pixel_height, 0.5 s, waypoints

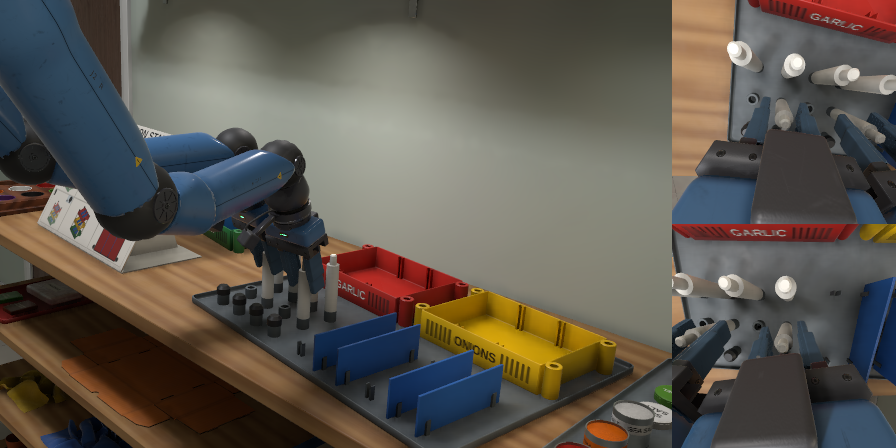R -27 437 1191, 21 94 27, 78 0 -63, 38. L -96 437 1277, 27 94 21, 63 0 -77, 38. Base. Camera 527, 2 27 96, 100 -6 0

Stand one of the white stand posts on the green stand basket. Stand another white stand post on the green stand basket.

R305279090500500500462 L268261090500500500462 B500500500
